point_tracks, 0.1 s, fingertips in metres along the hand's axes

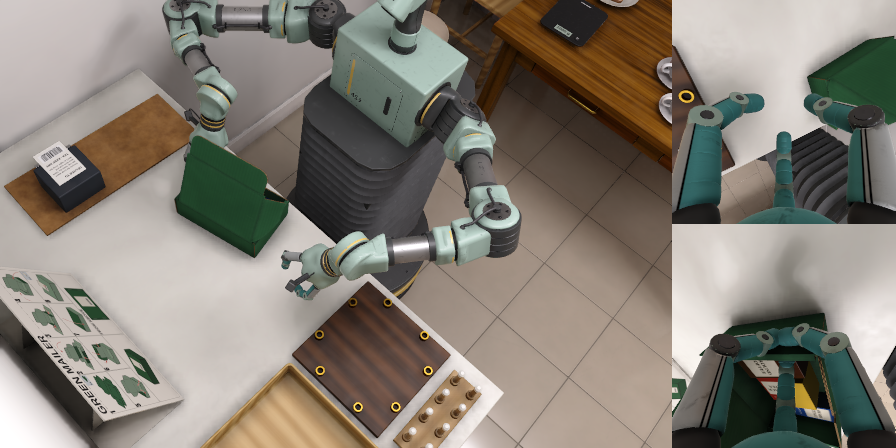R -344 -140 1694, -27 70 67, 93 1 36, 4, tips 0 -10 144, 7 -3 140, -8 9 144. L -84 108 1445, -51 20 84, -77 -55 -34, 47, tips 0 32 147, 27 -16 147, -27 -16 147. Base. Camera 1489, 11 -49 -86
0: (209.1, 133.0, 1.614)
1: (197.9, 169.1, 1.690)
2: (207.1, 169.5, 1.698)
3 thumb: (0.000, -0.010, 0.144)
4 index: (0.007, -0.003, 0.140)
5 middle: (-0.008, 0.009, 0.144)
10: (324.1, 263.9, 1.344)
11: (285.3, 263.8, 1.434)
12: (309.1, 279.6, 1.456)
13 thumb: (0.000, 0.032, 0.147)
14 index: (0.027, -0.016, 0.147)
15 middle: (-0.027, -0.016, 0.147)
base: (0.000, 0.000, 0.000)

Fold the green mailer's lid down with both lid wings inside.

0: (211.7, 139.5, 1.606)
1: (195.5, 173.4, 1.681)
2: (211.3, 175.8, 1.693)
3 thumb: (0.000, 0.011, 0.130)
4 index: (-0.020, -0.005, 0.120)
5 middle: (0.014, -0.018, 0.121)
10: (324.0, 264.2, 1.344)
11: (285.2, 264.0, 1.434)
12: (309.2, 279.9, 1.456)
14 index: (0.028, -0.016, 0.147)
15 middle: (-0.028, -0.016, 0.147)
